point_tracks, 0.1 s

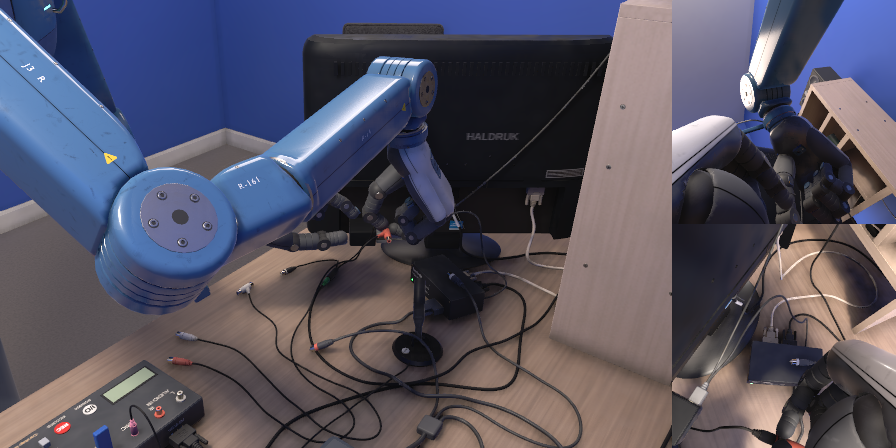R 85 18 1041, -48 69 54, 87 44 21, 0, tips 24 50 155, 28 73 155, 9 65 88, -15 61 79, -31 59 72. L 9 1 992, 91 22 35, -35 87 35, 11, tips 21 -44 177, 22 -91 179, 9 -62 105, -14 -57 93, -30 -55 85. Camera 659, 0 -88 -48
0: (424.9, 182.4, 0.976)
1: (380.3, 231.2, 1.039)
2: (390.4, 236.4, 1.043)
3: (0.024, 0.050, 0.155)
4: (0.028, 0.073, 0.155)
5: (0.009, 0.065, 0.088)
6: (-0.015, 0.061, 0.079)
7: (-0.031, 0.059, 0.072)
10: (270.1, 206.0, 0.949)
11: (337.1, 231.7, 0.997)
12: (343.9, 215.2, 0.986)
13: (0.021, -0.044, 0.177)
14: (0.022, -0.091, 0.179)
15: (0.009, -0.062, 0.105)
16: (-0.014, -0.057, 0.093)
17: (-0.030, -0.055, 0.085)

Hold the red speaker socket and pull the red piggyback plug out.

0: (424.5, 181.1, 0.978)
1: (382.4, 232.5, 1.039)
2: (392.7, 236.8, 1.044)
3: (0.026, 0.061, 0.151)
4: (0.029, 0.062, 0.147)
5: (0.009, 0.064, 0.089)
10: (274.1, 188.3, 0.982)
11: (337.4, 220.9, 1.023)
12: (344.9, 205.0, 1.015)
13: (0.021, -0.045, 0.176)
15: (0.008, -0.062, 0.105)
16: (-0.014, -0.058, 0.093)
17: (-0.030, -0.056, 0.085)
